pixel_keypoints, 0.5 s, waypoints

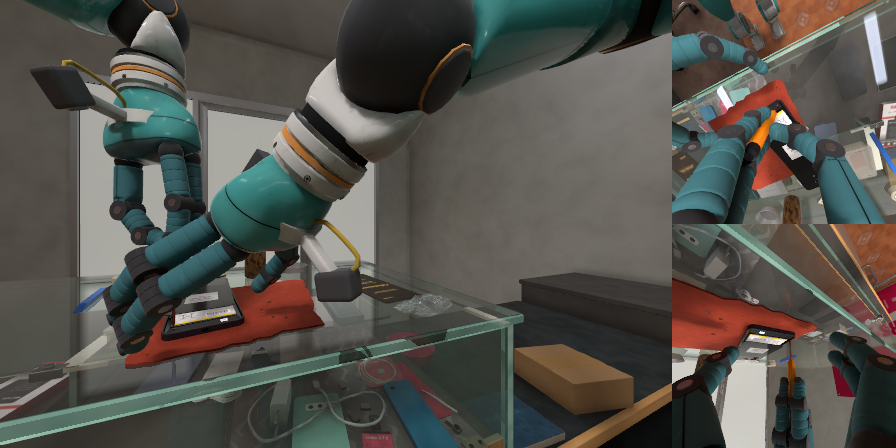R -113 67 206, -64 69 34, -47 0 -88, 100, tips 0 -59 145, 12 58 147, -12 58 147. L -178 22 225, 7 100 -3, -99 7 13, 0, tips 0 -8 136, 12 -23 156, -12 -13 155. Base. Head -22 0. Camera 114, 0 -100 0

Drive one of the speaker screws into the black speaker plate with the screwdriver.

R449466499425586492297643512t500500500i500500500m500499500 L318360500t500499499i500505499m500501500
